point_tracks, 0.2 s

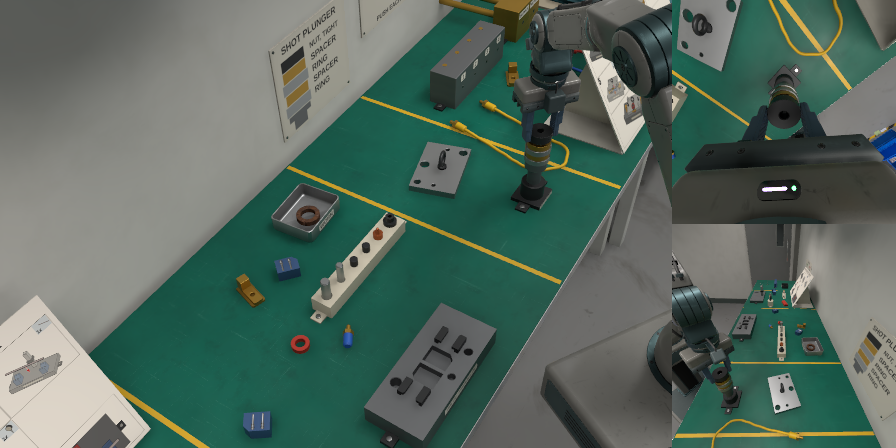R 394 -179 1447, 8 69 72, 97 -23 11, 45. Base. Camera 1117, -8 -69 -72
0: (546.9, 78.7, 1.361)
1: (523.5, 134.0, 1.443)
2: (555.0, 126.8, 1.450)
base: (0.000, 0.000, 0.000)

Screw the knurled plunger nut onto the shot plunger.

0: (546.8, 78.9, 1.362)
1: (524.7, 132.3, 1.447)
2: (552.6, 128.6, 1.449)
